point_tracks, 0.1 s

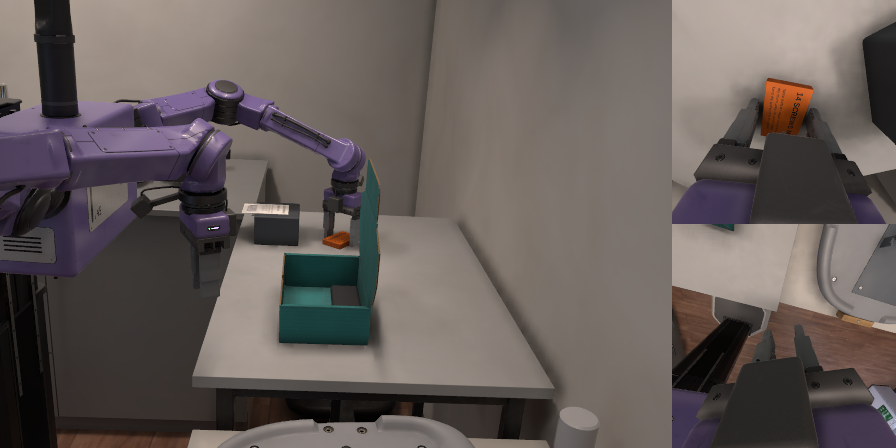R -199 93 1023, -3 95 32, 46 30 -83, 30. L 14 34 1695, -6 94 33, -81 -24 54, 69. Base. Camera 603, 6 -94 -33
0: (202.5, 209.1, 0.984)
1: (200.2, 277.8, 1.044)
2: (210.0, 290.2, 1.002)
10: (343.2, 191.1, 1.656)
11: (326.3, 232.2, 1.719)
12: (354.7, 240.8, 1.671)
base: (0.000, 0.000, 0.000)

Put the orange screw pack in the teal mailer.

0: (202.4, 209.1, 0.984)
1: (200.0, 277.8, 1.043)
2: (209.8, 290.2, 1.001)
10: (343.2, 191.0, 1.655)
11: (326.8, 232.3, 1.718)
12: (354.2, 240.6, 1.671)
